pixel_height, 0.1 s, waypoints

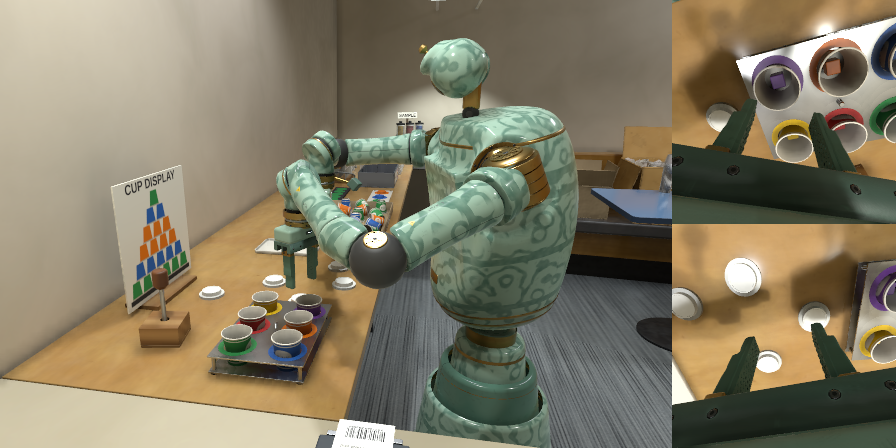R -38 356 1140, -1 100 -1, -5 -1 -100, 56. L -76 397 960, 0 100 -1, -62 -1 -78, 57. Base. Camera 518, 0 28 96, 100 1 0

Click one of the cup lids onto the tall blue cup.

R328208196501499499500 L301265102501500500500 B500500500
